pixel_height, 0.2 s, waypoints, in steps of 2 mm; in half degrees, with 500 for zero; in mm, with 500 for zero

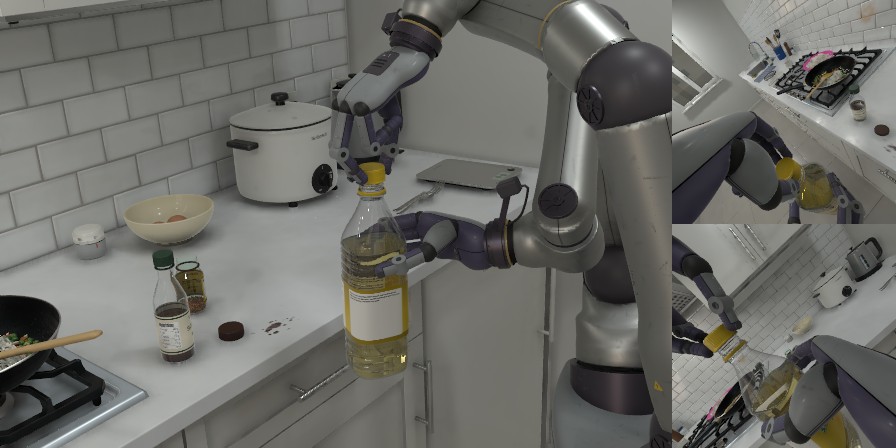R 23 402 936, -94 21 -29, -29 0 96, 70, tips 16 7 137, 26 93 138, 6 95 138, -16 95 134. L 22 281 935, -1 100 2, 82 -1 57, 27, tips 17 -28 137, 24 -71 138, 5 -72 138, -11 -27 71. Camera 1505, -2 35 94, 100 7 0

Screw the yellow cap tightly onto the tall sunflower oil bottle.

R374254552500500500485t506536494i498481498m500488498r499495500 L368170610499500499486t503467488i498521492m500515493r500500500
